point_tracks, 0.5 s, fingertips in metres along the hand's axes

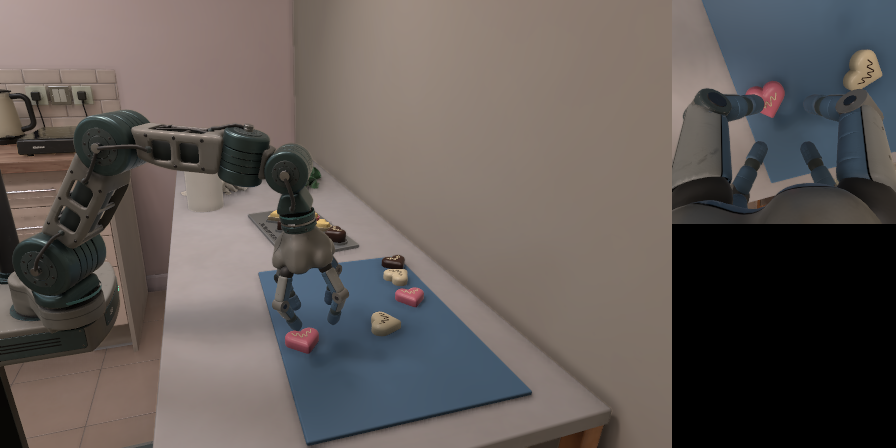R -41 153 797, 13 92 36, 77 14 -62, 71, tips 0 -45 157, 45 0 158, 0 45 157, -45 0 157. Base. Camera 517, 1 -94 -35
0: (302.1, 247.4, 0.754)
1: (294.4, 301.2, 0.826)
2: (331.5, 314.2, 0.769)
3 thumb: (0.000, -0.045, 0.157)
4 index: (0.045, 0.000, 0.158)
5 middle: (0.000, 0.045, 0.157)
6 ring: (-0.045, 0.000, 0.157)
base: (0.000, 0.000, 0.000)

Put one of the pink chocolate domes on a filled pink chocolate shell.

0: (308.7, 264.0, 0.769)
1: (290.0, 317.7, 0.827)
2: (329.3, 328.3, 0.796)
3 thumb: (0.000, -0.041, 0.157)
4 index: (0.039, 0.000, 0.157)
5 middle: (0.000, 0.039, 0.157)
6 ring: (-0.039, 0.000, 0.157)
